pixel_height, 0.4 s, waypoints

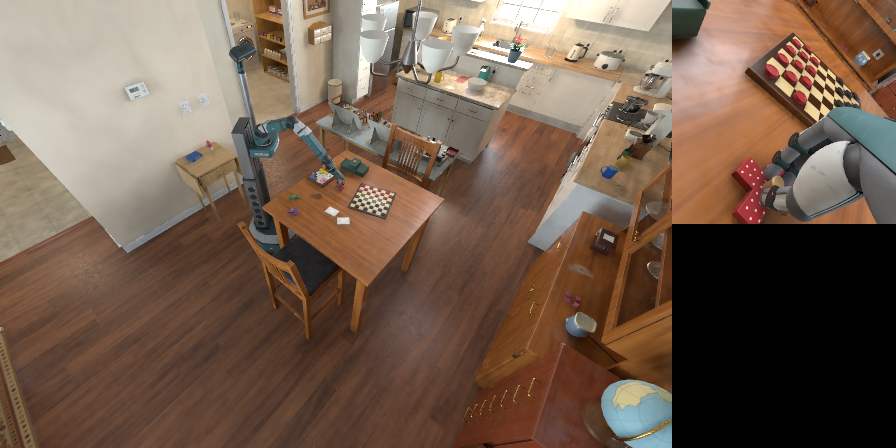R 49 1503 1726, 0 100 0, 89 0 -46, 7, tips 15 35 125, 24 56 126, 7 56 126. Base. Camera 1535, 1 76 66, 100 -1 0

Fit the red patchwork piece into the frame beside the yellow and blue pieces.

R339183034499499501493t500506498i499499499m500498498 B500500500
